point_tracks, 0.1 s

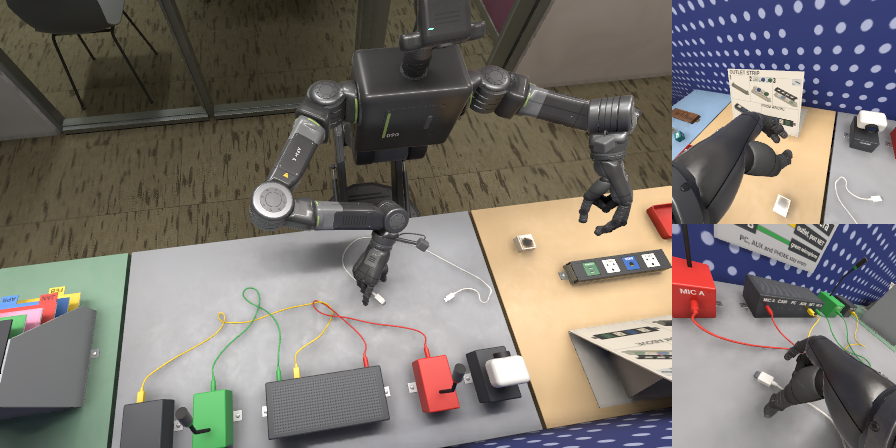R 108 182 1020, 10 66 74, -60 63 -48, 52, tips 15 2 126, 16 93 125, 6 44 75, -10 40 66, -21 39 60. L 550 -12 817, -30 69 66, -74 -60 29, 23, tips 17 -47 122, 21 -85 126, 3 -85 125, -9 -33 67, -19 -34 60. Base. Camera 1851, 2 -44 -90
0: (373.0, 263.6, 0.931)
1: (381.0, 279.5, 1.038)
2: (366.7, 298.2, 1.003)
3: (0.015, 0.002, 0.126)
4: (0.016, 0.093, 0.125)
5: (0.006, 0.044, 0.075)
6: (-0.010, 0.040, 0.066)
7: (-0.021, 0.039, 0.060)
10: (628.6, 175.7, 0.737)
11: (574.6, 211.8, 0.823)
12: (592.9, 223.5, 0.810)
13: (0.017, -0.047, 0.122)
14: (0.021, -0.085, 0.126)
15: (0.003, -0.085, 0.125)
16: (-0.009, -0.033, 0.067)
17: (-0.019, -0.034, 0.060)
base: (0.000, 0.000, 0.000)

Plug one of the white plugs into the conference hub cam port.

0: (362.6, 264.0, 0.939)
1: (376.1, 279.2, 1.041)
2: (361.9, 296.3, 1.016)
3: (0.015, 0.003, 0.124)
4: (0.016, 0.080, 0.110)
6: (-0.010, 0.039, 0.067)
7: (-0.021, 0.038, 0.060)
10: (628.6, 175.6, 0.737)
11: (574.7, 211.8, 0.822)
12: (592.9, 223.4, 0.810)
14: (0.021, -0.085, 0.127)
15: (0.003, -0.086, 0.125)
17: (-0.019, -0.034, 0.061)
